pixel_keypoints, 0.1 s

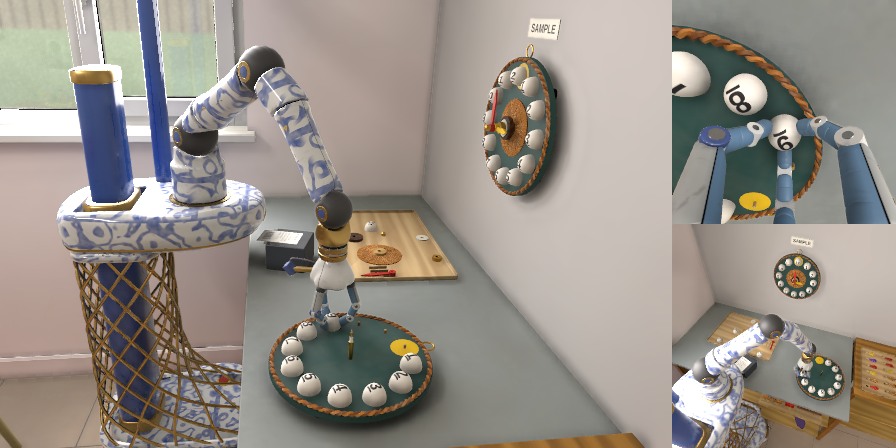R -10 204 1105, -2 93 37, 60 -29 75, 31, tips 0 -23 144, 21 12 145, -19 12 145. Base. Camera 660, 3 -92 -38

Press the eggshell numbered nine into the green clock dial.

R496569501489647506499637497t500502499i496498499m504497499 B500500500
